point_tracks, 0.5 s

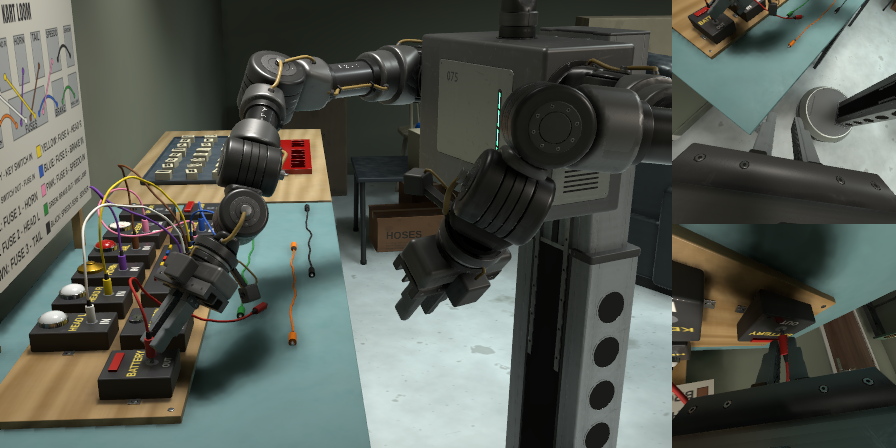R -243 156 1051, -50 79 -34, 74 19 -64, 12. L 93 93 893, -31 57 76, 86 -16 48, 23. Base. Camera 536, -1 -95 -30
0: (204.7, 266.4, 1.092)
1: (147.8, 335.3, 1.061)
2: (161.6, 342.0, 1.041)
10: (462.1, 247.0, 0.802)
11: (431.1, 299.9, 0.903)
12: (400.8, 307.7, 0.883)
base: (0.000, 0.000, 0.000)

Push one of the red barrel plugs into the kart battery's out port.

0: (205.8, 280.5, 1.099)
1: (151.7, 350.6, 1.064)
2: (160.4, 355.0, 1.051)
10: (462.2, 247.0, 0.802)
11: (431.2, 299.9, 0.903)
12: (400.9, 307.7, 0.883)
